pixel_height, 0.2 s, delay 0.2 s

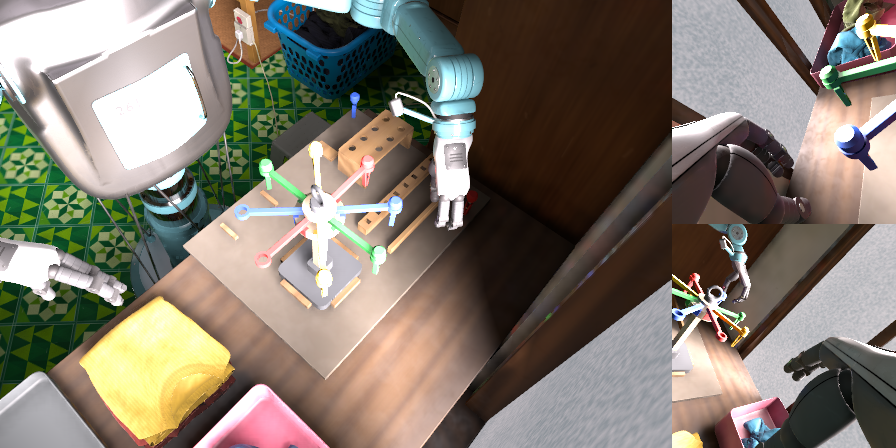R -327 638 285, 34 94 -4, 93 -34 -11, 96, tips 15 -12 123, 21 106 124, 4 106 125. L 189 742 493, 1 100 -2, -13 2 99, 36, tips 15 -21 125, 21 -72 125, 4 -73 125. Base. Camera 991, 1 85 53, 100 -2 0

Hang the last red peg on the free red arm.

R079291353500500500500m500500500 L463193188501451501500t500500500i500500500m500500500 B500500500
